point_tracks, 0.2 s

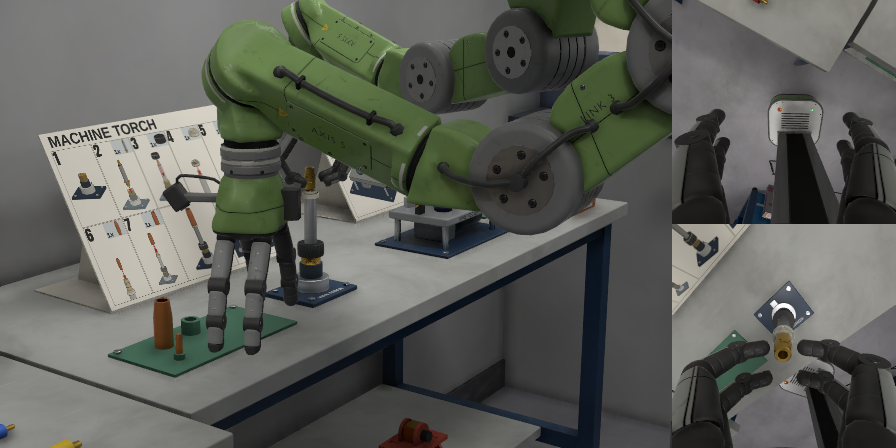R -37 -60 1758, 1 97 25, 97 -7 23, 26, tips 18 -21 131, 18 21 130, -18 21 130, -18 -21 130. L -83 93 1148, 1 97 25, 21 -24 95, 126, tips 18 74 147, 18 -74 147, -18 -74 147, -18 74 147. Base. Camera 1363, -1 -97 -25
0: (310.8, 108.7, 1.729)
1: (297.3, 185.5, 1.753)
2: (326.1, 183.8, 1.764)
3: (0.018, -0.021, 0.131)
4: (0.018, 0.021, 0.130)
5: (-0.018, 0.021, 0.130)
6: (-0.018, -0.021, 0.130)
10: (251.0, 200.1, 1.118)
11: (273.0, 292.4, 1.217)
12: (233.3, 338.4, 1.079)
13: (0.018, 0.074, 0.147)
14: (0.018, -0.074, 0.147)
15: (-0.018, -0.074, 0.147)
16: (-0.018, 0.074, 0.147)
base: (0.000, 0.000, 0.000)

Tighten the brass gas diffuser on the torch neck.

0: (313.0, 108.6, 1.730)
1: (300.6, 186.0, 1.750)
2: (327.2, 183.1, 1.770)
10: (250.8, 200.2, 1.118)
11: (272.8, 292.4, 1.217)
12: (233.1, 338.6, 1.079)
